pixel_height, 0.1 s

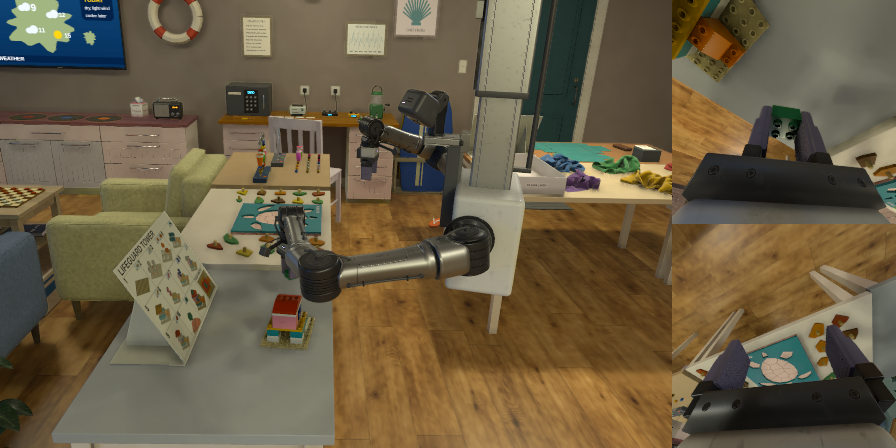R 138 540 1959, 0 100 0, -25 0 -97, 94. L -117 720 1473, 0 100 0, -56 0 83, 30. Base. Camera 832, 1 36 93, 100 -2 0

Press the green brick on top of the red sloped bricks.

R368172292 L289272132500523499470 B500500500
